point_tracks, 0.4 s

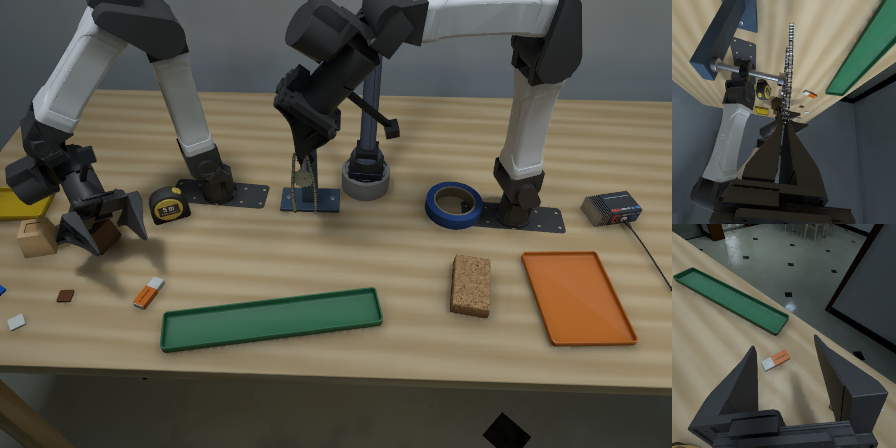R -345 27 799, 49 86 -14, -69 29 -66, 75. L -52 -115 792, -64 50 58, -2 74 -67, 4. Camera 729, 0 -68 -74
0: (87.2, 176.3, 0.816)
1: (147.1, 230.8, 0.830)
2: (88.8, 249.6, 0.768)
10: (352.3, 101.7, 0.723)
11: (301.6, 155.5, 0.784)
12: (302.6, 145.7, 0.800)

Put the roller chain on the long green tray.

10: (355.0, 115.2, 0.688)
11: (301.9, 170.2, 0.750)
12: (302.3, 161.3, 0.763)
